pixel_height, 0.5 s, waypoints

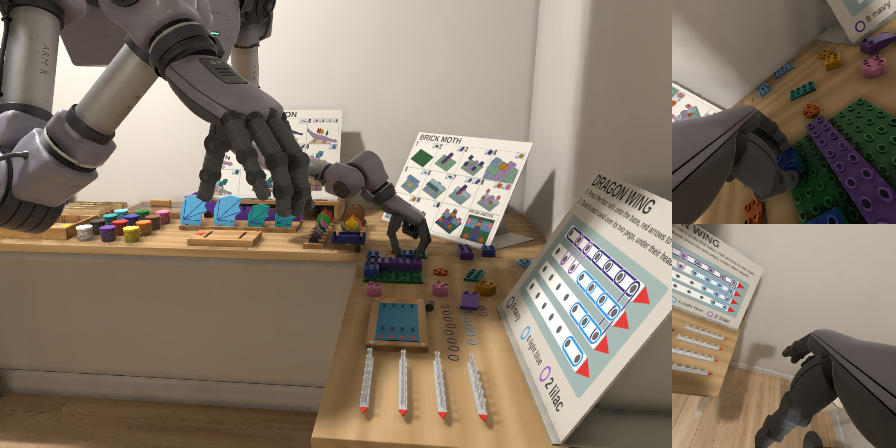R -86 107 544, 0 100 0, 88 0 -48, 96, tips 15 -12 123, 26 105 124, 5 106 125, -16 106 122, -40 102 103. L 168 388 1252, 1 100 -1, -99 1 11, 25, tips 15 -25 124, 22 -66 125, 5 -66 124, -12 -43 56, -28 -40 51. Base. Camera 414, 0 25 97, 100 1 0

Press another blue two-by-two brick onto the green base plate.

R249194308t500500500i500500500m500500500r500500500 L407252026500500501506t500504500i500495500m500495500r500501501l500500500 B500500500
